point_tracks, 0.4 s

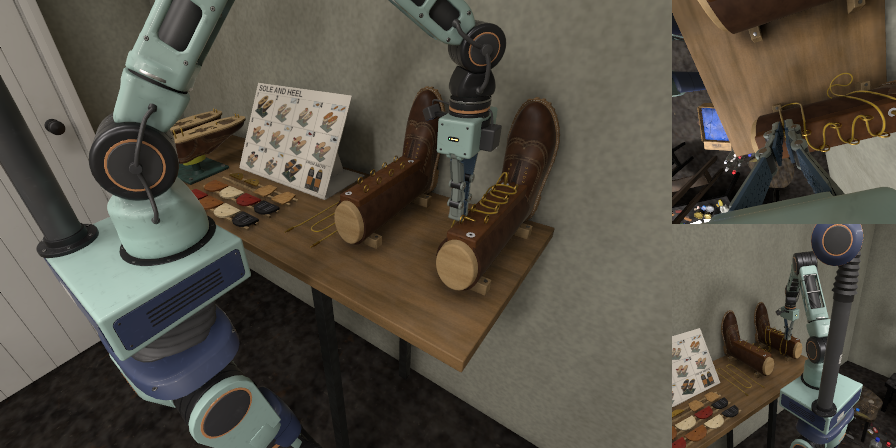R 232 -29 707, 9 84 54, 66 -46 60, 6. Base. Camera 534, -8 -84 -54
0: (464.2, 147.2, 0.642)
1: (454.7, 210.4, 0.699)
2: (461.2, 204.4, 0.715)
base: (0.000, 0.000, 0.000)

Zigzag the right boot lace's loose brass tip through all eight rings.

0: (470.2, 145.2, 0.635)
1: (457.0, 207.0, 0.699)
2: (461.9, 202.4, 0.711)
